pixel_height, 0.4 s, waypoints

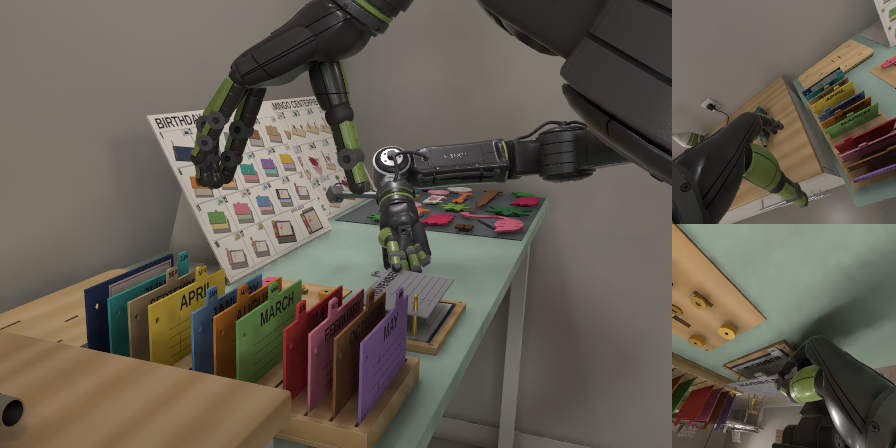R 98 304 1000, -3 9 -100, 19 98 8, 0, tips 15 41 124, 18 53 125, 7 45 62, -10 42 56, -22 42 51. L -37 91 559, 0 100 0, 96 0 -29, 96, tips 15 12 123, 21 -106 124, 4 -106 125, -13 -107 122, -28 -104 102. Base. Camera 331, 0 23 97, 100 -2 0

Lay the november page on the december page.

R396272023510500496500t505524489i504477488m500500500r500500500l500500500 L287174240 B500500500
